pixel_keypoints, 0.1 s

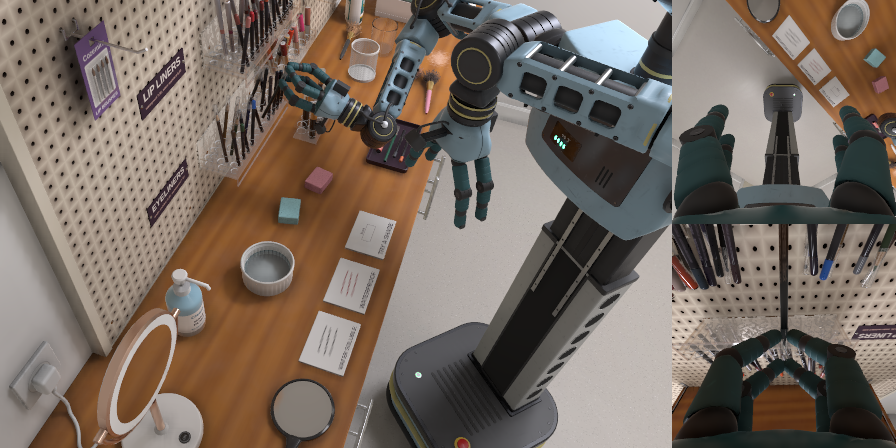R -98 -310 1202, -86 -50 -13, -30 69 -66, 4, tips 19 -10 131, 19 10 131, -19 6 130, -19 -6 130. L 161 -58 851, -9 65 76, -45 -70 55, 112, tips 19 66 131, 19 -66 131, -19 -66 131, -19 66 131. Camera 1009, 9 -65 -76

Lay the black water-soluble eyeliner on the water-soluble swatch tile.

R519327495472278494469285497t500507497i500488495m500491496r500509496 L628345500584398500633486500
